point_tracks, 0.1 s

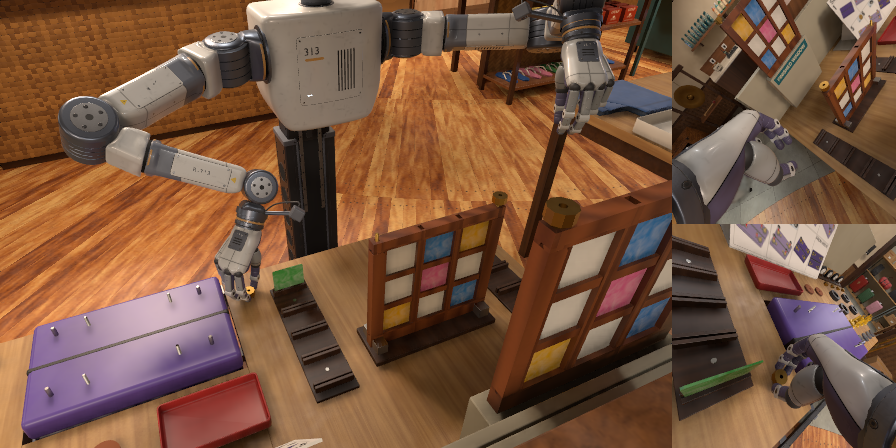R -186 140 989, 3 80 60, -46 54 -70, 19, tips 15 29 125, 24 63 126, 6 63 126, -10 40 66, -21 39 60. L 410 -184 844, 3 80 60, 4 -60 80, 25, tips 15 -26 125, 24 -67 125, 6 -67 125, -10 -40 66, -21 -39 60. Base. Camera 719, -3 -80 -60
0: (238.6, 245.2, 0.917)
1: (252.6, 283.2, 1.003)
2: (241.8, 295.0, 0.975)
3: (0.015, 0.029, 0.125)
4: (0.024, 0.063, 0.126)
5: (0.006, 0.063, 0.126)
6: (-0.010, 0.040, 0.066)
7: (-0.021, 0.039, 0.060)
10: (581.6, 53.6, 0.772)
11: (558.1, 116.0, 0.862)
12: (566.8, 126.7, 0.826)
13: (0.015, -0.026, 0.125)
14: (0.024, -0.067, 0.125)
15: (0.006, -0.067, 0.125)
16: (-0.010, -0.040, 0.066)
17: (-0.021, -0.039, 0.060)
base: (0.000, 0.000, 0.000)

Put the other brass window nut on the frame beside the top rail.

0: (238.5, 245.2, 0.917)
1: (250.4, 285.5, 0.997)
2: (244.0, 292.5, 0.981)
3: (0.016, 0.041, 0.121)
4: (0.023, 0.058, 0.124)
5: (0.006, 0.058, 0.123)
6: (-0.010, 0.040, 0.064)
7: (-0.021, 0.039, 0.058)
10: (581.5, 53.5, 0.772)
11: (558.0, 115.9, 0.862)
12: (566.7, 126.6, 0.826)
16: (-0.010, -0.041, 0.066)
17: (-0.021, -0.039, 0.059)
